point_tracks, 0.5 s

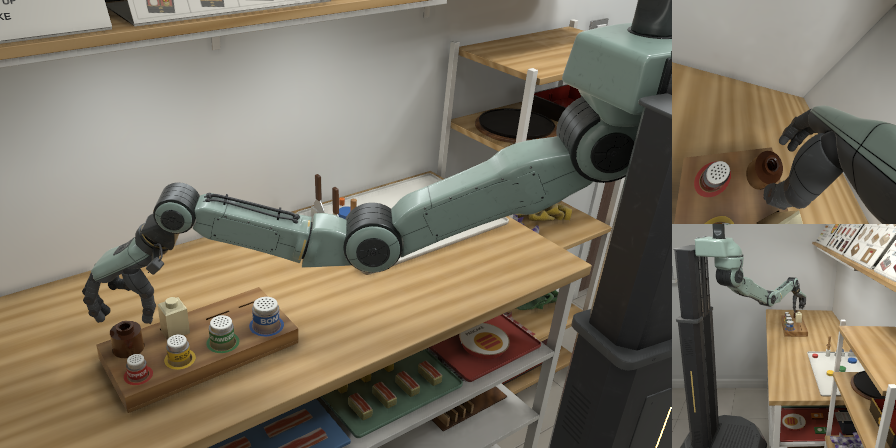R -402 169 1283, -2 86 52, -99 -8 11, 69, tips 20 12 148, 31 100 150, 8 100 150, -13 48 80. Base. Camera 928, 2 -86 -51
0: (113.6, 259.5, 1.221)
1: (145.7, 314.2, 1.278)
2: (100.9, 309.6, 1.288)
3: (0.020, 0.012, 0.148)
4: (0.031, 0.100, 0.150)
5: (0.008, 0.100, 0.150)
6: (-0.013, 0.048, 0.080)
base: (0.000, 0.000, 0.000)

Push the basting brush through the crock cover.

0: (160.4, 223.1, 1.265)
1: (188.3, 279.5, 1.316)
2: (147.5, 271.6, 1.337)
6: (-0.013, 0.048, 0.079)
